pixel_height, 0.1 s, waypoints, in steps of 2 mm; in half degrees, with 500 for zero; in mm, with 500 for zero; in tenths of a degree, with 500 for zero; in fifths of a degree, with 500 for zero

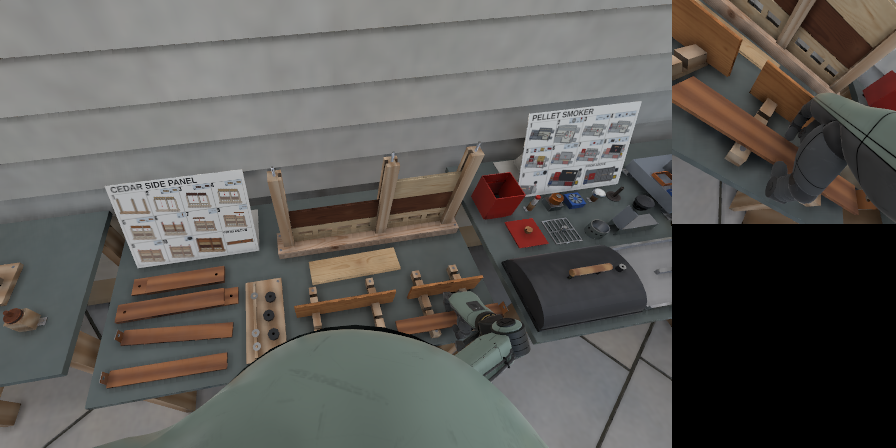R 354 979 339, -1 100 2, -17 -2 99, 24, tips 23 26 129, 23 85 131, 8 54 76, -14 52 68. Base. Head 10 55. Camera 1695, 0 82 58, 100 0 0

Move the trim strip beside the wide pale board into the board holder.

R451318358500500500484t500503499i500497499m500499501r500500500 B500500500 E501500
